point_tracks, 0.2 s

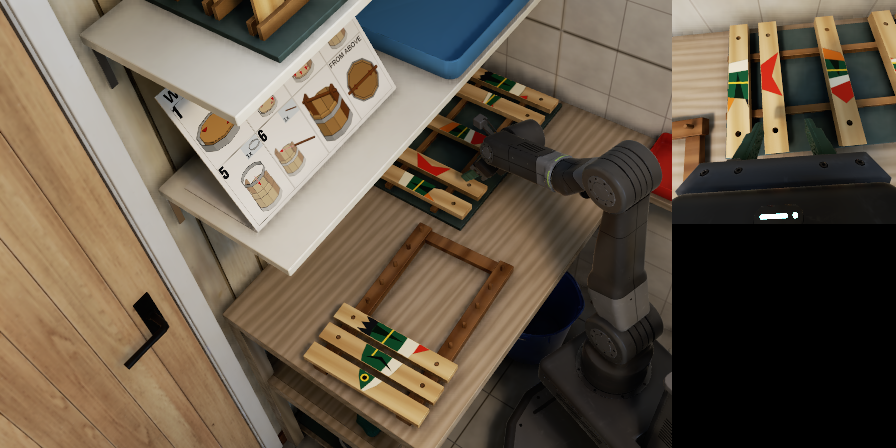R 339 -138 1934, -30 20 93, 63 -69 36, 58. Base. Camera 1604, -14 -59 -80
0: (498.4, 152.2, 1.822)
1: (464.8, 177.0, 1.920)
2: (483.2, 155.8, 1.948)
base: (0.000, 0.000, 0.000)

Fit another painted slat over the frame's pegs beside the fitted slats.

0: (507.3, 131.5, 1.857)
1: (473.4, 156.8, 1.954)
2: (491.5, 136.5, 1.983)
